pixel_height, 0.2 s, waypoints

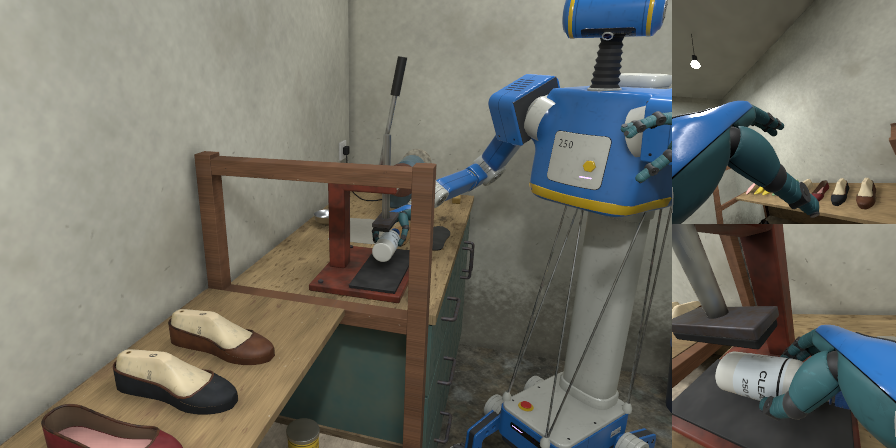R 152 541 1420, -25 66 -71, -95 0 33, 52, tips 16 13 124, 21 81 125, 4 80 125. L 509 169 846, -85 50 17, 52 77 36, 96, tips 15 12 123, 21 -106 124, 4 -106 125. Base. Camera 632, 0 32 95, 100 1 0

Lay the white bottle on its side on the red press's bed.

R387244083500500500485t501511499i500493500m500496499 L636153462 B500500500
